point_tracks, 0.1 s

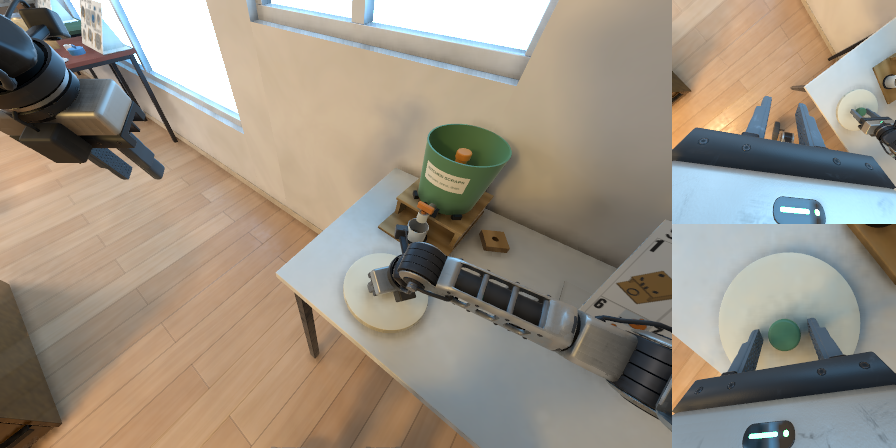R 118 141 605, -9 36 93, 97 -18 16, 63. L -269 -75 351, 0 36 93, 100 -1 0, 35. Base. Head 0 49. Camera 581, 0 -66 -75
0: (402.2, 274.3, 0.493)
1: (368.4, 287.1, 0.598)
2: (401.7, 279.4, 0.612)
10: (44.5, 95.2, 0.239)
11: (157.2, 167.7, 0.351)
12: (116.7, 167.9, 0.351)
base: (0.000, 0.000, 0.000)
head: (0.000, 0.850)

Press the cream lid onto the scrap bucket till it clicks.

0: (402.3, 274.2, 0.493)
1: (375.0, 285.5, 0.600)
2: (395.3, 280.8, 0.609)
head: (0.002, 0.850)
